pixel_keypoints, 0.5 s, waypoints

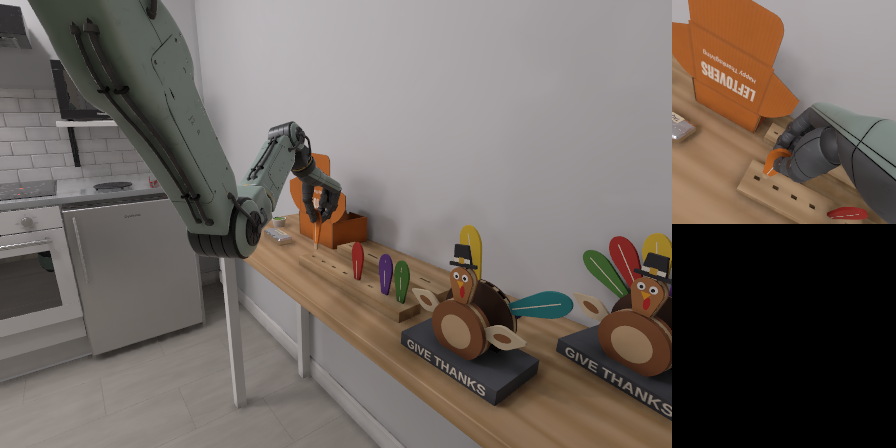R -54 -22 1049, -11 90 42, 80 -17 57, 2, tips 20 46 149, 31 67 150, 9 67 150, -13 50 69. Base. Camera 429, 0 -96 -28

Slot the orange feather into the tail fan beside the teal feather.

R516410404506475419509474415t501510497i499496499m499495498r500500500 B500500500
